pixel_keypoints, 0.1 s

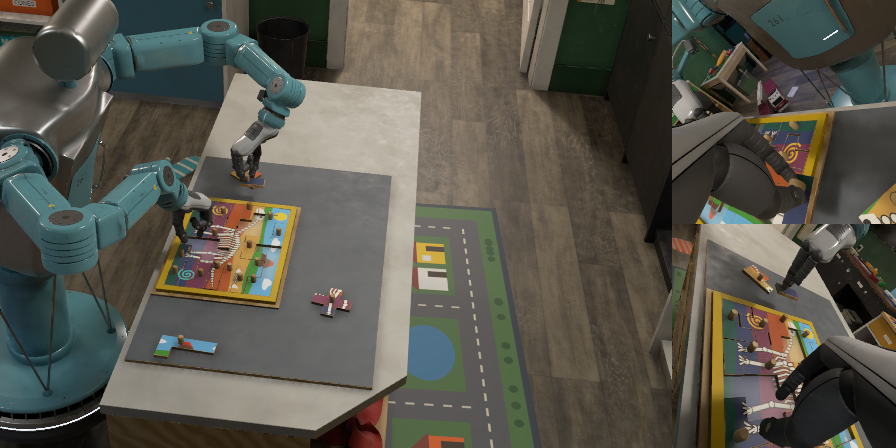R -310 22 1905, -11 79 60, 73 -35 59, 13, tips 15 27 125, 15 67 126, 6 44 73. L -209 -116 2076, -5 79 61, 72 -39 57, 1, tips 15 -34 125, 16 -57 126, 6 -44 69. Base. Camera 1271, 6 -79 -61

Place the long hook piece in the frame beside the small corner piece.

R354474473349546474359538474t500500500i500500500m500500501 L392380478396444477391447479t500495499i500504499m500500499
